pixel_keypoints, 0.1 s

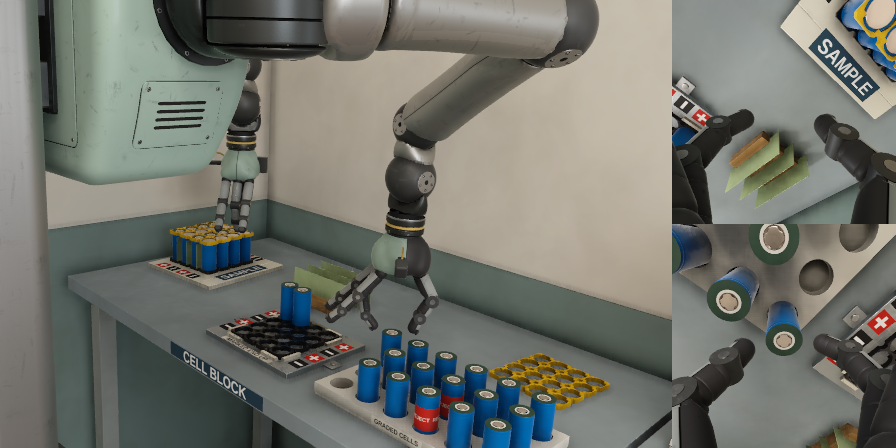R 91 155 1107, -9 96 25, -100 -9 1, 46, tips 0 -33 144, 23 99 132, 0 31 146, -23 103 129. L -197 -10 1434, -5 97 25, 6 -25 97, 47, tips 0 34 145, 23 -100 132, 0 -32 147, -23 -100 132. Base. Camera 511, 5 -97 -25

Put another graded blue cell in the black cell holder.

R565537501578647501534642501t500500500i500504496m500500500r500499500 L405405500407487498401498502t500500500i500497497m500501500r500497497 B500500500
